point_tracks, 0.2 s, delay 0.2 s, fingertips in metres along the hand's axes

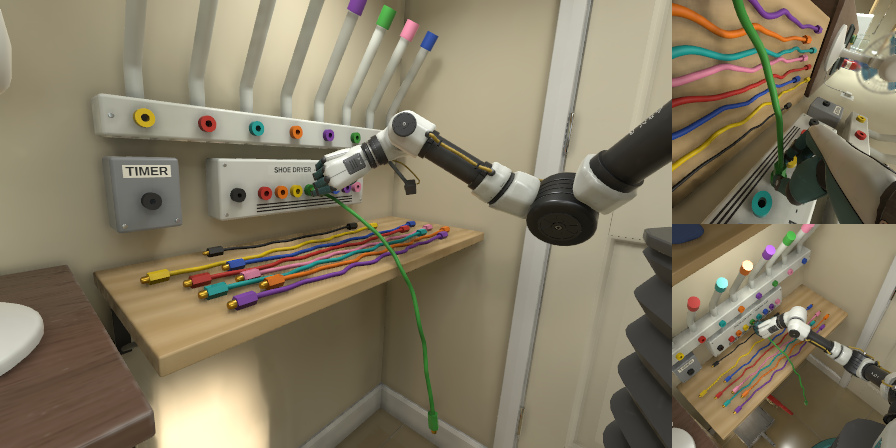R -39 -77 747, -62 26 74, -63 39 -67, 4, tips 15 34 124, 15 60 125, 7 45 63, -10 44 56, -22 42 50. Base. Camera 979, 3 -98 -20
0: (352.4, 170.2, 0.658)
1: (321.5, 188.1, 0.754)
2: (314.7, 191.4, 0.739)
3 thumb: (0.015, 0.034, 0.124)
4 index: (0.015, 0.060, 0.125)
5 middle: (0.007, 0.045, 0.063)
6 ring: (-0.010, 0.044, 0.056)
7 little: (-0.022, 0.042, 0.050)
base: (0.000, 0.000, 0.000)

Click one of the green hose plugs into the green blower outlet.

0: (346.7, 160.4, 0.670)
1: (317.5, 185.3, 0.762)
2: (312.1, 187.9, 0.748)
3 thumb: (0.018, 0.067, 0.108)
4 index: (0.023, 0.026, 0.107)
5 middle: (0.007, 0.045, 0.064)
6 ring: (-0.010, 0.043, 0.056)
7 little: (-0.022, 0.041, 0.051)
